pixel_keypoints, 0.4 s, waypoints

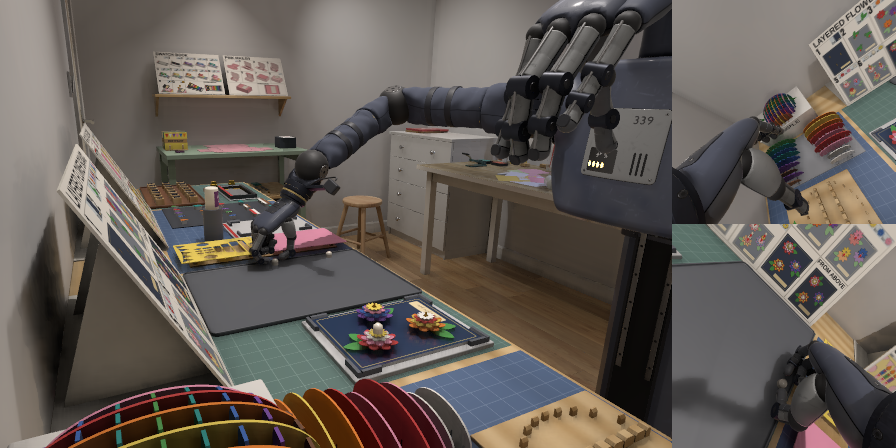R -130 83 975, -1 97 26, -80 14 -58, 11, tips 17 28 107, 18 65 108, 6 44 74, -10 40 66, -22 39 60. L 178 -65 365, -2 96 26, 88 -11 46, 96, tips 15 12 123, 21 -106 124, 4 -106 125, -13 -107 122, -28 -104 102. Base. Camera 345, 2 -96 -26

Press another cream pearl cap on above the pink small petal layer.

R436477501442557499432561503t500505500i500495500m500500500r500500500l500500500 L747133500 B500500500
